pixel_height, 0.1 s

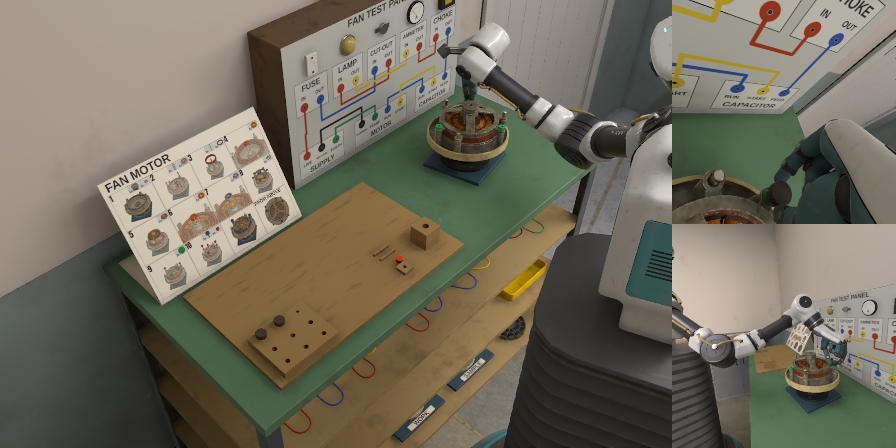R 304 942 1539, -1 100 0, -2 0 100, 6, tips 6 33 123, 17 62 125, 7 45 63, -10 42 56, -22 42 51. Base. Camera 1098, -3 67 74, 100 4 0

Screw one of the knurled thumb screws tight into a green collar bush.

R466092156500501500502t499497500i499502500m500500500r500500500l500500500 B500500500
